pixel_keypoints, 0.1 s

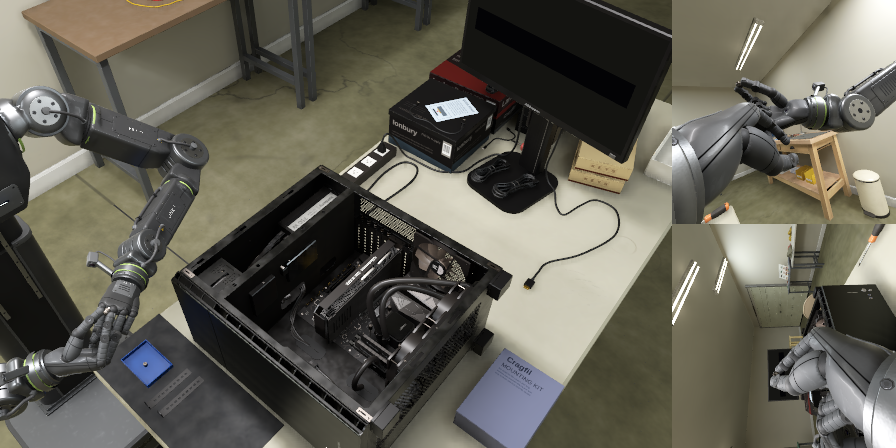R -356 145 899, 43 -90 0, 90 43 8, 0, tips 12 28 105, 14 45 106, 5 37 59, -8 35 53, -17 33 48. L -411 204 988, -33 93 -17, -30 7 95, 7, tips 13 -25 104, 13 -53 105, 5 -37 62, -8 -34 55, -18 -33 50. Base. Camera 1169, -2 -68 -73

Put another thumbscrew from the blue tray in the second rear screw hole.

R238742500266635500276641500t500504499i500499499m500500500r500500500l500500500 L278597513260688541258697537i500500500m500500500r500500500l500500499
